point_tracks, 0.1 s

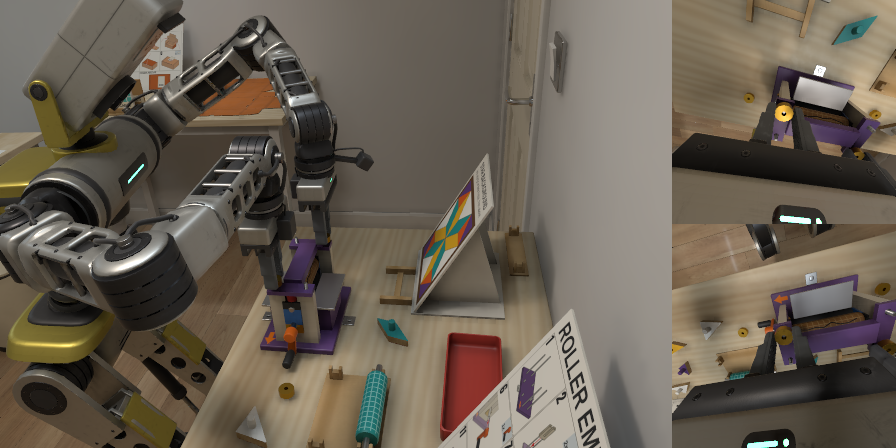R -101 84 915, 8 87 49, 18 -50 85, 24. L -23 16 1023, 9 87 49, -17 49 -85, 24. Base. Camera 1456, -8 -87 -49
0: (262.0, 210.0, 0.856)
1: (269.0, 282.7, 0.897)
2: (276.3, 267.3, 0.934)
10: (315.3, 171.7, 0.965)
11: (319.8, 238.3, 1.005)
12: (324.4, 226.0, 1.042)
base: (0.000, 0.000, 0.000)

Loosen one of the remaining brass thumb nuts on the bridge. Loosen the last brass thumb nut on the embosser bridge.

0: (262.1, 210.6, 0.857)
1: (266.3, 286.0, 0.891)
2: (279.0, 265.3, 0.940)
10: (315.3, 172.3, 0.965)
11: (318.0, 240.2, 1.001)
12: (326.2, 225.3, 1.046)
